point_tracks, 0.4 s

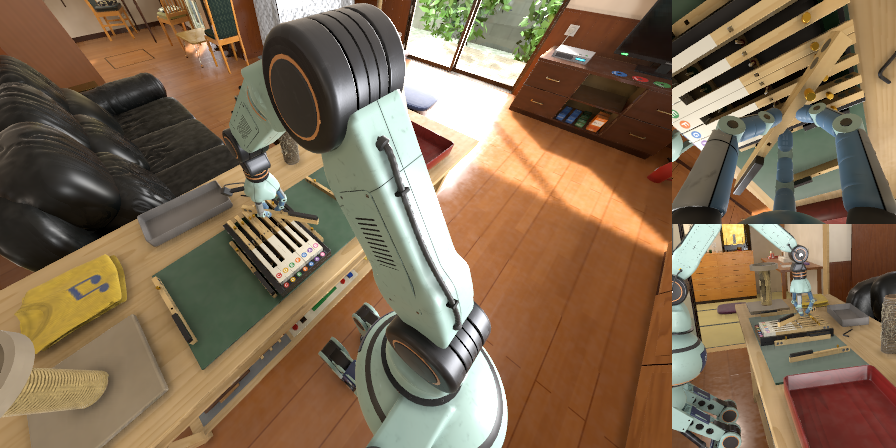R -209 -42 703, -4 56 82, 19 -81 56, 20, tips 0 -11 146, 18 12 147, -18 12 147. Base. Camera 673, 0 -57 -82
0: (259.5, 182.3, 0.604)
1: (266.3, 214.7, 0.692)
2: (270.8, 204.8, 0.714)
3: (0.000, -0.011, 0.146)
4: (0.018, 0.012, 0.147)
5: (-0.018, 0.012, 0.147)
base: (0.000, 0.000, 0.000)

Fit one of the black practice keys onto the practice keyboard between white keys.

0: (238.4, 194.0, 0.597)
1: (247.3, 221.5, 0.693)
2: (254.3, 216.8, 0.703)
3: (0.000, 0.004, 0.138)
4: (0.012, 0.002, 0.142)
5: (-0.013, 0.002, 0.143)
